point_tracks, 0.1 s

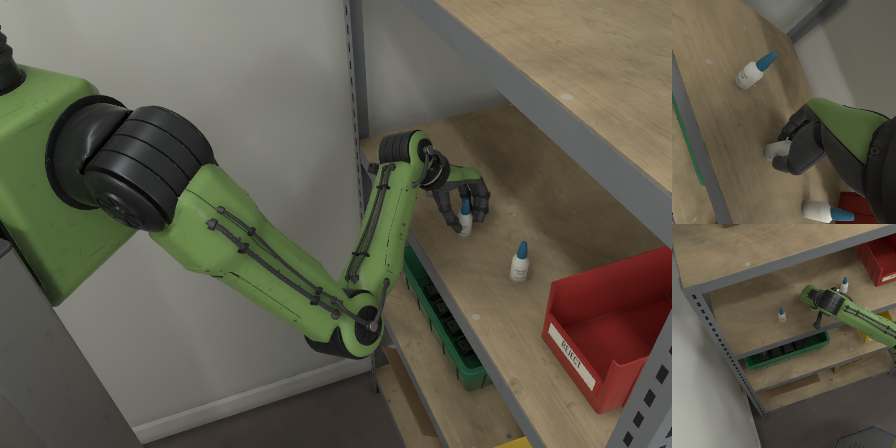R 232 -9 1056, 33 83 46, 66 -55 51, 23, tips 15 27 124, 21 65 125, 4 64 125, -13 59 122. Camera 1792, -9 -73 -67
0: (446.2, 160.6, 1.002)
1: (455.9, 224.6, 1.045)
2: (468.7, 211.8, 1.067)
3: (0.015, 0.027, 0.124)
4: (0.021, 0.065, 0.125)
5: (0.004, 0.064, 0.125)
6: (-0.013, 0.059, 0.122)

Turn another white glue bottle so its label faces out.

0: (457.5, 160.5, 0.992)
1: (455.1, 223.1, 1.049)
2: (471.1, 213.8, 1.063)
3: (0.016, 0.029, 0.124)
4: (0.021, 0.063, 0.125)
5: (0.004, 0.064, 0.124)
6: (-0.013, 0.060, 0.122)
